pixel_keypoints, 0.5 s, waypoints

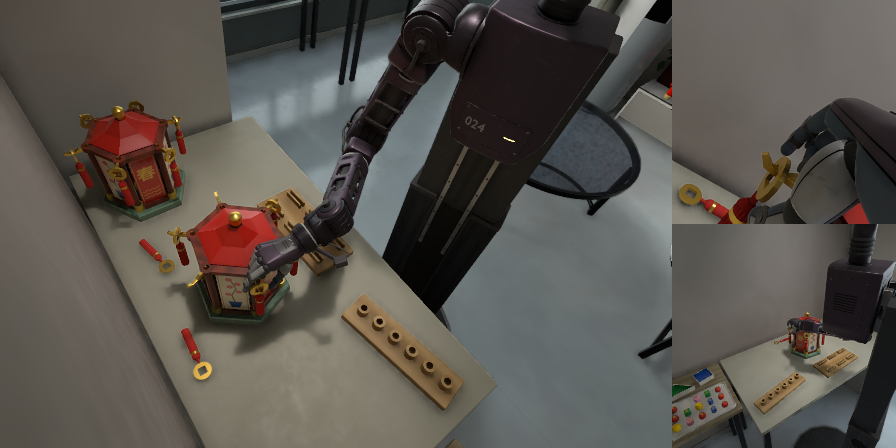R -151 124 782, -51 75 42, -67 -4 -74, 32, tips 12 8 104, 12 70 105, 5 37 62, -8 34 55, -18 33 50. Base. Camera 910, 12 -61 -78

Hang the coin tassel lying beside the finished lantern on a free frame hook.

R436474415426550427397552422t500500500i500500500m500500499r500500500l500500499 B500500500
